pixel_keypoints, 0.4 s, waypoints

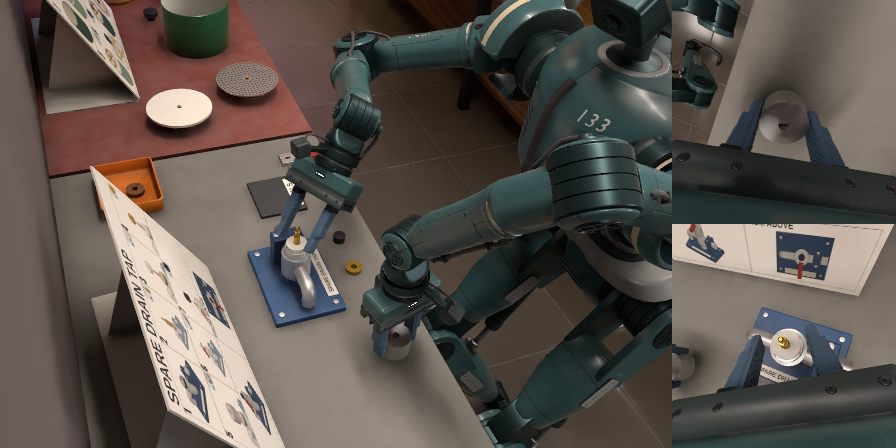R -62 21 1182, -45 88 13, -78 -46 42, 48. L 90 177 1140, -4 73 68, -82 36 -44, 48. Base. Camera 1715, 6 -73 -68

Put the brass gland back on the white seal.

R520375482504494482468463484 L567592499543682502572659498 B500499500
